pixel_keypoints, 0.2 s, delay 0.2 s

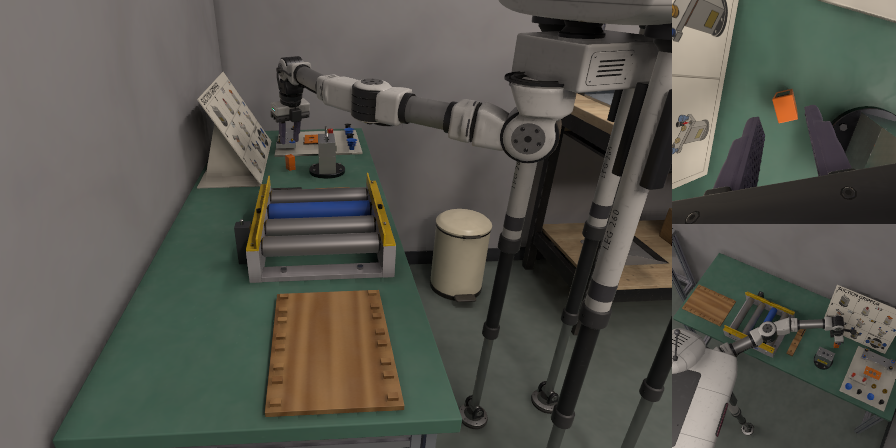R -148 -272 1471, -9 79 61, 86 -25 45, 36. Base. Camera 553, -1 -88 -47

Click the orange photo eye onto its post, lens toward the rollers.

R454342517446395517461391516 B500500500
